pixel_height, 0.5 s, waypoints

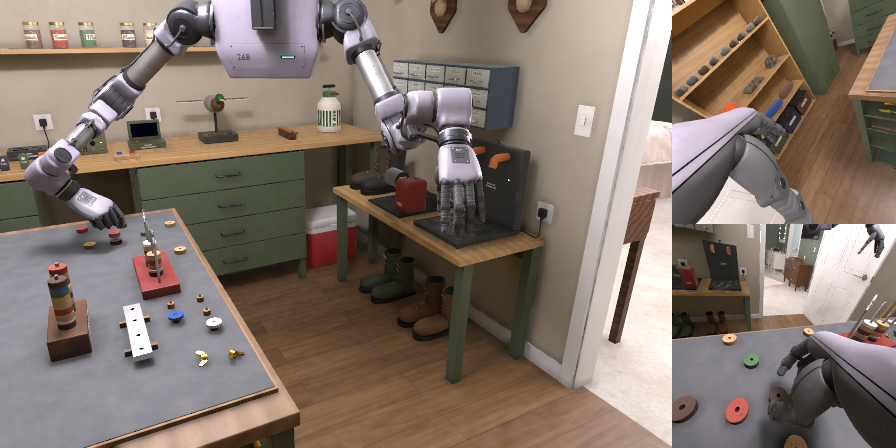R -653 513 1328, 4 91 42, 98 4 -19, 21, tips 15 21 124, 23 72 125, 5 43 74, -11 40 66, -27 38 59. L 213 330 895, 0 100 0, 5 0 100, 96, tips 15 12 123, 26 -105 124, 5 -106 125, -16 -106 122, -40 -102 103. Base. Camera 584, 0 36 93, 100 0 0

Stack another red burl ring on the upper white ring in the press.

R108222057500482500499t500500500i500500500m500500500r500500499l500500500 L445216254 B500500500
